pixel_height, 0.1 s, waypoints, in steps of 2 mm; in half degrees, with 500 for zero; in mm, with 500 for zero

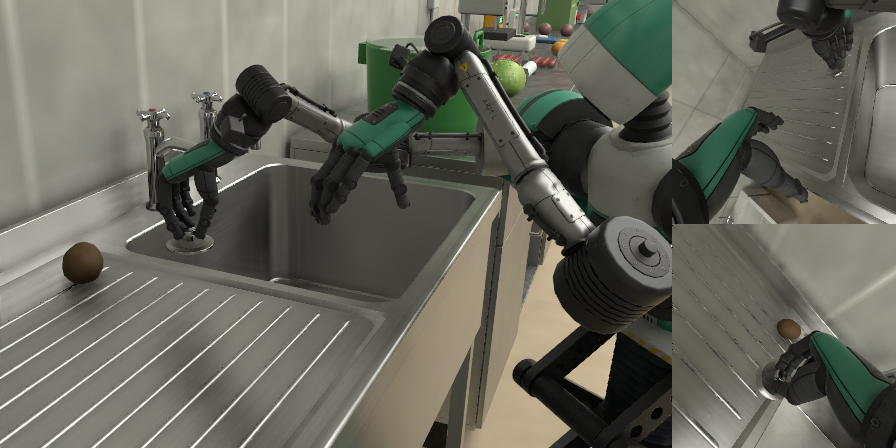R -199 383 959, -1 100 0, -99 -1 10, 13, tips 15 32 125, 22 61 126, 4 59 125, -13 53 122, -28 55 109. L 40 307 865, 0 100 0, 93 0 38, 96, tips 15 12 123, 21 -106 124, 4 -106 125, -13 -107 122, -28 -104 102. Camera 1373, 1 36 93, 100 -3 0

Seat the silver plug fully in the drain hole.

R218209496500500499487t501511497i499492497m500497499r500500500l500500500 L361203534500500500500
